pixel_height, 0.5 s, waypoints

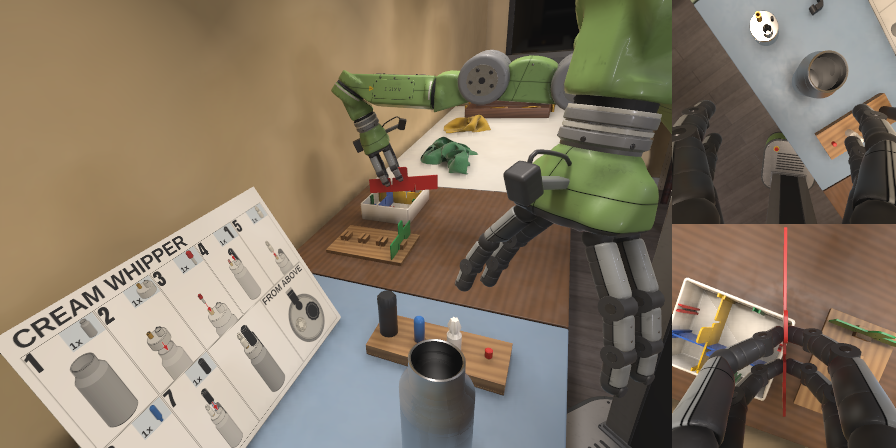R 110 372 981, 35 93 -4, -11 0 -99, 0, tips 19 -5 146, 18 7 146, -18 6 146, -18 -6 146. L 155 247 274, -23 97 -12, -45 0 89, 126, tips 18 74 147, 18 -74 147, -18 -74 147, -18 74 147. Base. Camera 506, -5 45 89, 99 11 0

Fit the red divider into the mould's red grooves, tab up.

R395173134502409498500t500526484i500463474m500466476r500534477 L540314259 B500500500
